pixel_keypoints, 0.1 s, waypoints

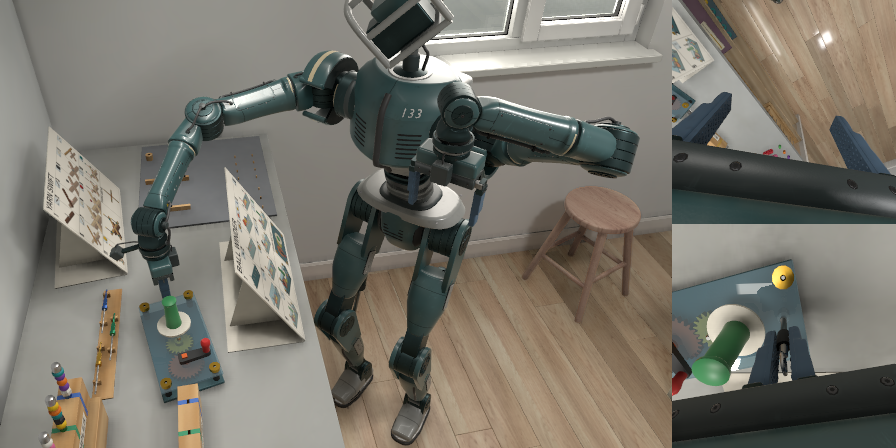R -410 159 1471, -1 78 63, -40 -58 71, 13. L 197 -31 1131, -2 78 63, 85 34 -41, 110. Base. Camera 1932, 2 -78 -63

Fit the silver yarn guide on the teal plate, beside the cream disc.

R322545504331605507329597500 L613392501 B500500500
